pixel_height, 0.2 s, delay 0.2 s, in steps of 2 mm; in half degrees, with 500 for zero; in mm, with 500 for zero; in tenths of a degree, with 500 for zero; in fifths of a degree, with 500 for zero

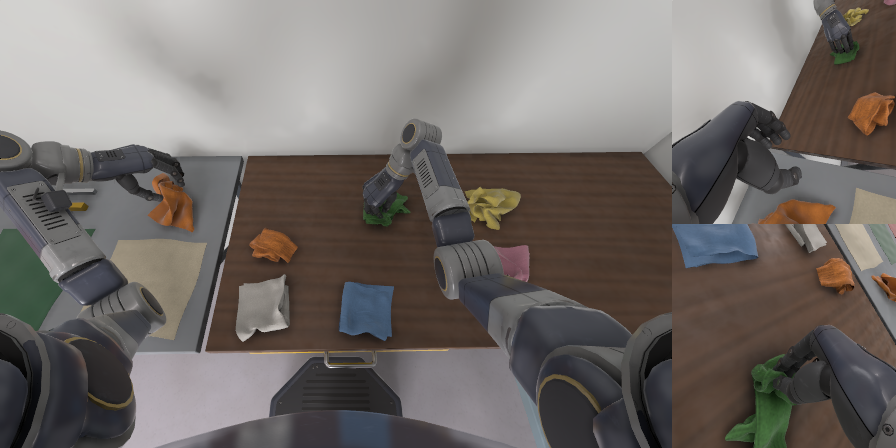R 129 632 442, 18 98 8, -89 20 -41, 0, tips 14 40 124, 21 54 127, 4 55 126, -13 47 121, -28 49 109. L -371 469 391, 19 97 15, -75 25 -61, 40, tips 15 -19 125, 21 -74 126, 4 -75 125, -12 -75 122, -28 -77 109. Base. Head 0 57. Camera 1471, 0 84 54, 100 0 0

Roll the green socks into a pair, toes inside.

R382212416494500513500t506540477i497473487m501487493r500500500l500500500 L167187501500500500499t500500500i500500500m500500500r500499500l500499500
